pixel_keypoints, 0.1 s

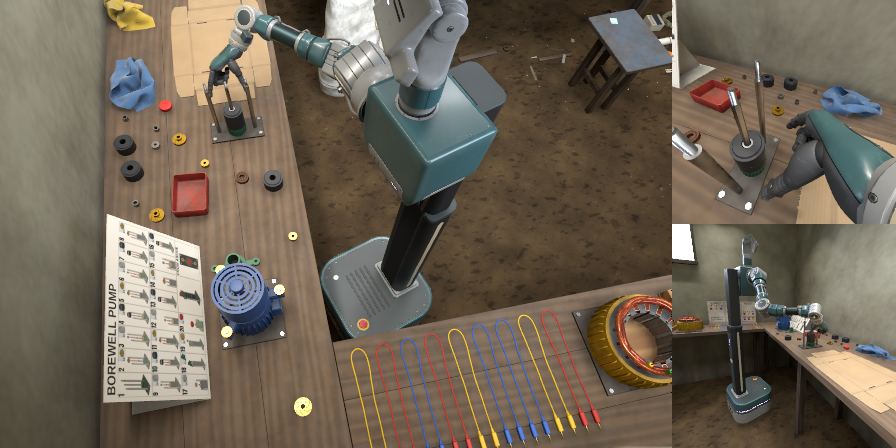R -336 -413 1429, 8 82 57, -98 17 -11, 69, tips 15 -10 124, 15 104 124, 6 44 74, -10 40 66, -22 39 59. Base. Camera 2036, 3 -43 -90

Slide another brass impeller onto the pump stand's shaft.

R384242500407298500377304500t500499500i500502500m500500500r500500500l501500500 B500500500
